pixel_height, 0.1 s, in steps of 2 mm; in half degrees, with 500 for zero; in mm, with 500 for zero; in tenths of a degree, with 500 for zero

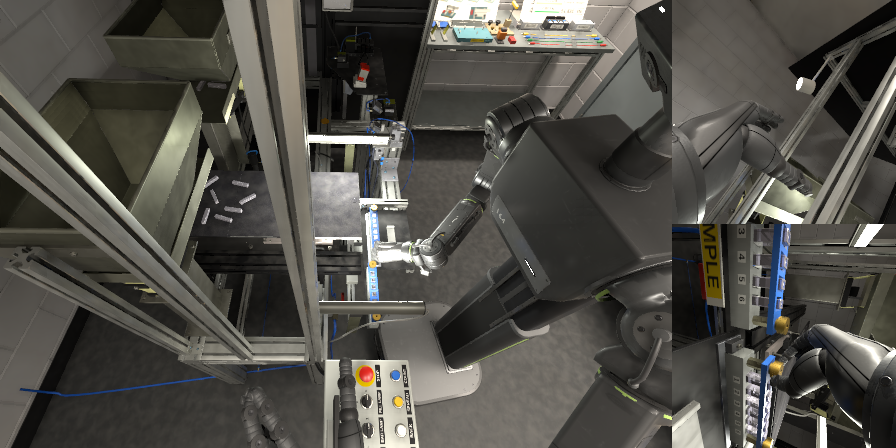R 160 879 494, -28 64 72, -93 0 -37, 8, tips 12 25 104, 14 52 104, 5 38 53, -8 35 47, -18 35 43. L -22 336 38, -31 -13 94, 84 43 34, 81, tips 13 10 103, 18 -89 104, 3 -89 105, -11 -90 102, -24 -88 86. Base. Camera 1793, 2 83 56, 100 -2 0

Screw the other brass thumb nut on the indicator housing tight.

R377248457500504500492t505531485i504472486m500500500r499500500l500500500 L305381728500500500500 B500500500
